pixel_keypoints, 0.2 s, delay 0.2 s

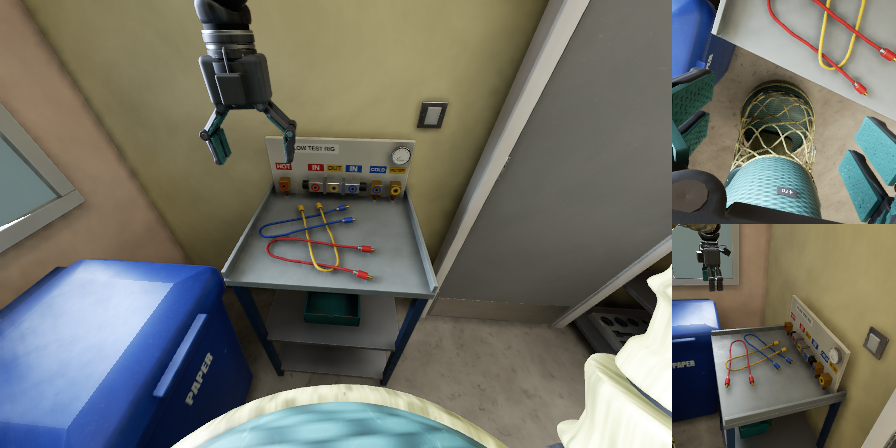R -142 -122 404, 0 76 65, 100 -5 5, 106. Base. Head -4 40. Camera 533, 0 -76 -65

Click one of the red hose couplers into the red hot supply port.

R456347704451433686475437651 B500500500 E501500
